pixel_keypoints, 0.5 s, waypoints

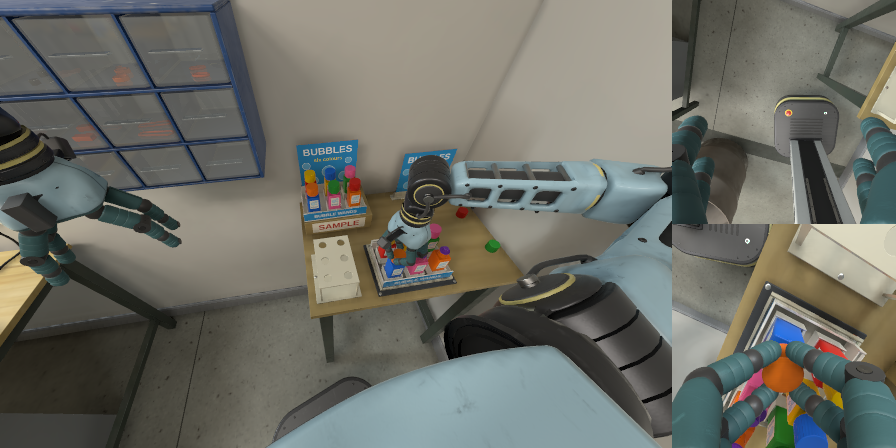R 153 72 541, 0 64 77, -61 -61 50, 2, tips 19 -9 129, 19 9 130, -19 12 130, -19 -12 130. L -306 33 316, 0 66 76, 89 -34 30, 112, tips 19 66 131, 19 -66 131, -19 -66 131, -19 66 131. Base. Camera 577, 0 -65 -76

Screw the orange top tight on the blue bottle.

R575495501562547502561539499t499507497i500486493m500486494r500516493 B500500500
